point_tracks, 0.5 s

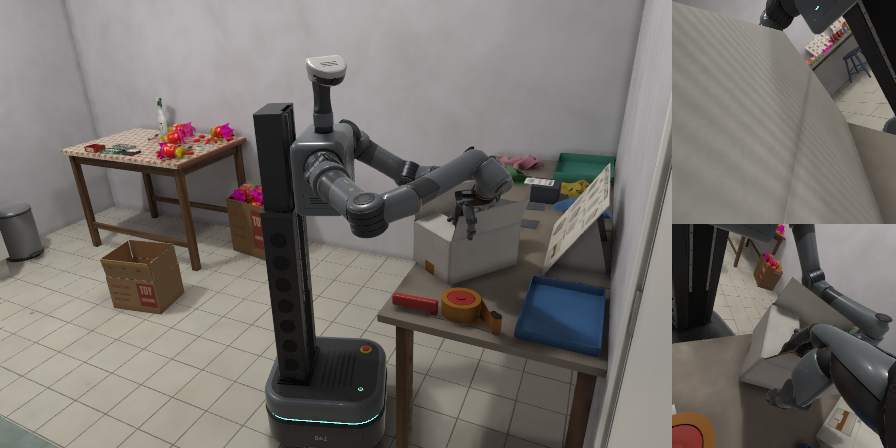R 376 17 1452, 4 91 41, -17 -40 90, 51, tips 17 13 123, 27 80 125, 6 82 124, -16 86 121. L 434 24 1663, -26 96 8, 67 11 74, 55, tips 26 -78 90, 34 -144 95, 6 -155 100, -22 -148 93. Base. Camera 820, -5 -91 -40
0: (467.1, 190.4, 1.403)
1: (469.3, 234.1, 1.420)
2: (459.5, 224.0, 1.484)
3: (0.017, 0.013, 0.123)
4: (0.027, 0.080, 0.125)
5: (0.006, 0.082, 0.124)
6: (-0.016, 0.086, 0.121)
10: (475.3, 195.2, 1.653)
11: (470.5, 231.2, 1.691)
12: (459.8, 228.9, 1.635)
13: (0.026, -0.078, 0.090)
14: (0.034, -0.144, 0.095)
15: (0.006, -0.155, 0.100)
16: (-0.022, -0.148, 0.093)
base: (0.000, 0.000, 0.000)

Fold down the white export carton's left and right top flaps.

0: (476.9, 191.9, 1.395)
1: (479.6, 235.7, 1.412)
2: (468.1, 226.1, 1.475)
4: (0.027, 0.080, 0.124)
5: (0.006, 0.079, 0.125)
6: (-0.015, 0.072, 0.120)
10: (475.5, 198.4, 1.659)
11: (470.6, 234.0, 1.697)
12: (460.3, 232.1, 1.644)
13: (0.025, -0.075, 0.092)
14: (0.033, -0.138, 0.102)
15: (0.006, -0.150, 0.105)
16: (-0.023, -0.148, 0.092)
